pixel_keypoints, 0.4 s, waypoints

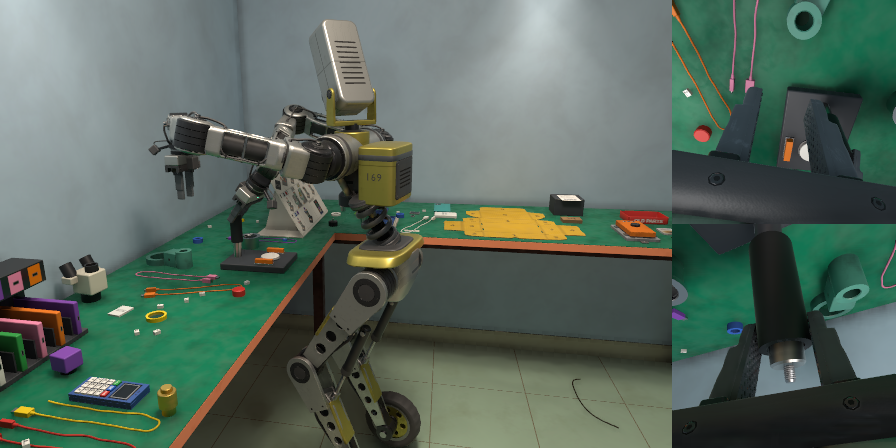R -320 -23 1581, -56 71 43, -37 25 -90, 37. L -452 -91 1494, 1 97 26, 31 -25 92, 35. Base. Camera 540, -1 -97 -26

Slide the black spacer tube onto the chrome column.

R418467507402507497399509518 L346394500355451500345456500 B500500500
